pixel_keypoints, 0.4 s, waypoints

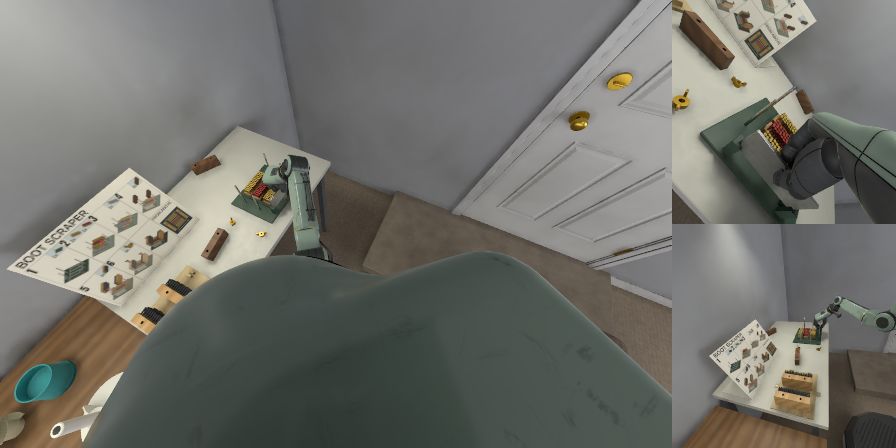R -242 -152 979, 6 25 97, -95 -29 13, 0, tips 20 46 148, 27 65 150, 5 63 149, -16 60 145. Base. Camera 890, 0 -46 -89

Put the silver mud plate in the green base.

R436432518t501533485i498477489m500495498r501494497 B500500500
